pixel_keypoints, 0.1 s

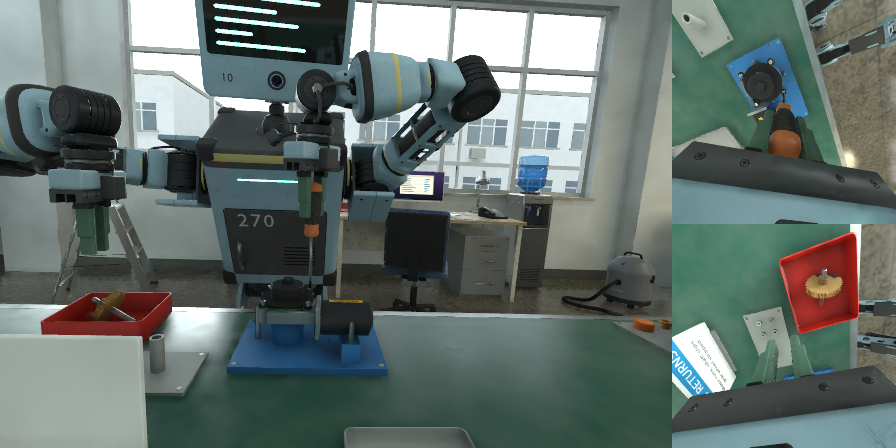R -392 34 553, -4 99 14, -3 -14 99, 19. L -46 -26 635, -4 99 15, 56 -10 82, 29. Base. Camera 318, 4 -99 -15

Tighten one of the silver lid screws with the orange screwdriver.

R255419500 L476383500478480483472482520 B500500500
